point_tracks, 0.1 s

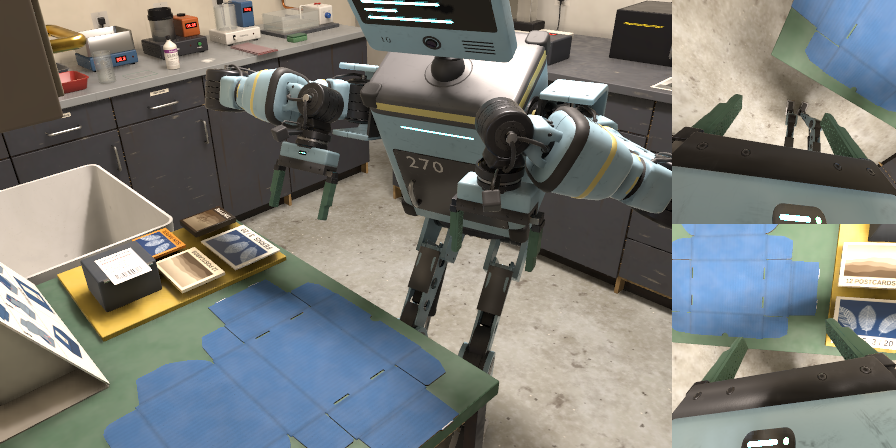R -75 -33 1174, -22 97 9, -83 -23 51, 110. L 248 45 936, 5 87 48, -83 -23 51, 110. Base. Camera 1562, -5 -87 -48
0: (310.0, 146.8, 1.163)
1: (324.0, 213.6, 1.141)
2: (271.8, 199.3, 1.207)
10: (497.6, 182.6, 0.878)
11: (453.2, 241.3, 0.969)
12: (532.7, 262.1, 0.903)
base: (0.000, 0.000, 0.000)

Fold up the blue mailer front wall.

0: (310.1, 146.8, 1.163)
1: (324.1, 213.7, 1.141)
2: (271.9, 199.3, 1.207)
10: (497.7, 182.6, 0.878)
11: (453.3, 241.3, 0.969)
12: (532.8, 262.2, 0.903)
base: (0.008, 0.033, -0.050)
